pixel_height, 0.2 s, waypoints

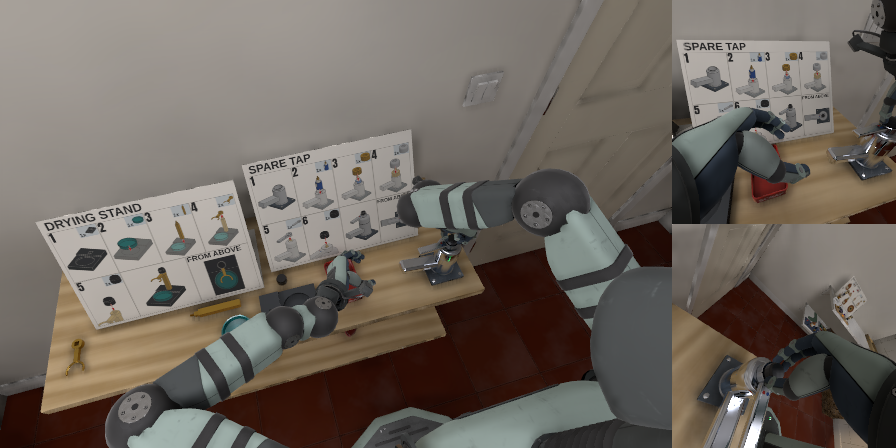R 257 762 472, -2 100 1, 100 2 1, 17, tips 14 23 105, 20 53 105, 5 53 105, -9 37 46. L 44 745 382, 70 65 30, 40 -1 -92, 50, tips 12 -8 105, 20 -71 105, 5 -71 105, -8 -34 55. Base. Camera 909, -2 83 56, 100 3 0

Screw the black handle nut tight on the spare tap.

R453238147499495499485t500506499i499497500m500498500r500500500 L364269164500500500501t500499500i500500500m500500500r500500500 B500500500
